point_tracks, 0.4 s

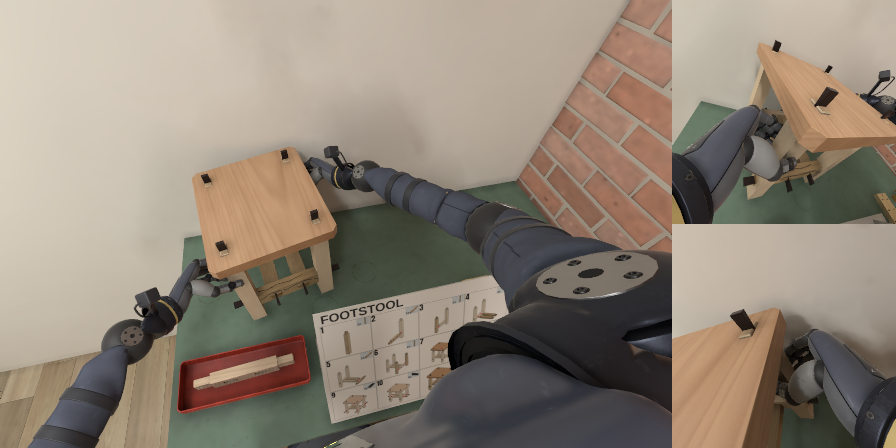R -113 -105 849, -81 47 36, -18 -77 61, 31, tips 15 24 124, 21 69 126, 3 71 125, -13 68 121, -28 67 109. L -218 108 684, 83 -1 55, 38 73 -57, 30, tips 14 -24 124, 19 -69 126, 4 -69 126, -13 -68 122, -28 -64 109. Base. Head -32 52. Camera 833, 0 -61 -79
0: (328.7, 159.7, 0.806)
1: (294.0, 190.6, 0.834)
2: (292.1, 177.3, 0.865)
3: (0.015, 0.024, 0.124)
4: (0.021, 0.069, 0.126)
5: (0.003, 0.071, 0.125)
6: (-0.013, 0.068, 0.121)
7: (-0.028, 0.067, 0.109)
10: (172.3, 278.8, 0.618)
11: (236.6, 282.4, 0.670)
12: (231.9, 263.5, 0.698)
13: (0.014, -0.024, 0.124)
14: (0.019, -0.069, 0.126)
15: (0.004, -0.069, 0.126)
16: (-0.013, -0.068, 0.122)
17: (-0.028, -0.064, 0.109)
base: (0.000, 0.000, 0.000)
head: (-0.555, 0.907)

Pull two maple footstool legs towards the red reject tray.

0: (329.4, 158.9, 0.801)
1: (294.0, 187.8, 0.833)
2: (292.7, 178.3, 0.855)
3: (0.023, 0.056, 0.112)
4: (0.020, 0.048, 0.119)
5: (0.004, 0.062, 0.122)
6: (-0.012, 0.065, 0.120)
10: (171.0, 279.2, 0.613)
11: (235.2, 279.9, 0.670)
12: (231.8, 266.4, 0.690)
13: (0.021, -0.058, 0.111)
14: (0.020, -0.048, 0.119)
15: (0.004, -0.057, 0.122)
16: (-0.012, -0.064, 0.121)
base: (0.000, 0.000, 0.003)
